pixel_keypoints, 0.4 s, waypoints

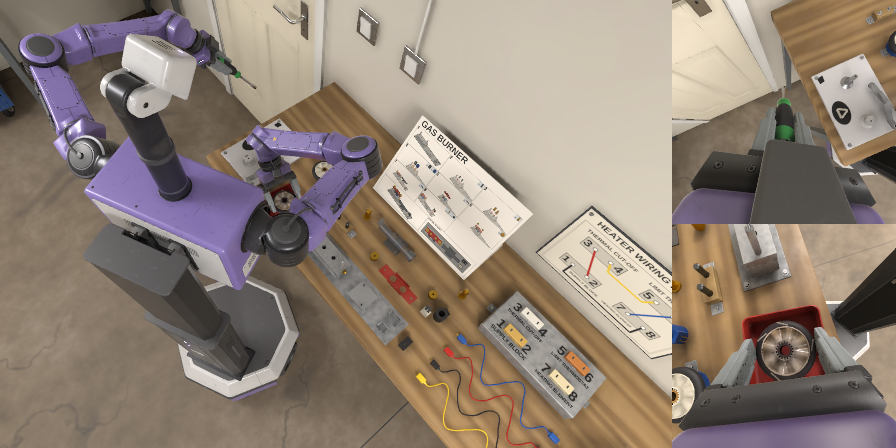R -159 -72 1366, 26 81 53, -84 46 -30, 82. L -352 -507 1394, 49 21 85, 11 95 -29, 25. Base. Camera 1250, 7 -45 -89

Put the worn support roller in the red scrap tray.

R436418507460459504438475509 L362233500390269501390258498 B500500500
